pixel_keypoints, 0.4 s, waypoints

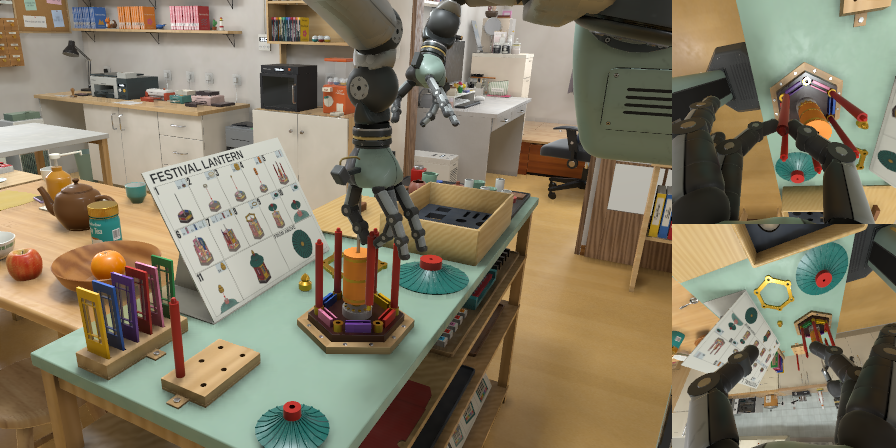R 169 -241 1241, -33 94 -7, 75 22 -63, 59, tips 0 -39 145, 23 102 130, 0 37 146, -23 102 129. L 57 20 876, 1 96 29, -76 -18 63, 7, tips 0 12 144, 23 -78 145, 0 -12 146, -23 -79 145. Base. Camera 1310, 1 -94 -33

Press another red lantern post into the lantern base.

R590268499t500500500i500500500m500500500r500500501 L544419516539525514549529519t500475485i500501500m500539475r500500500 B500500500
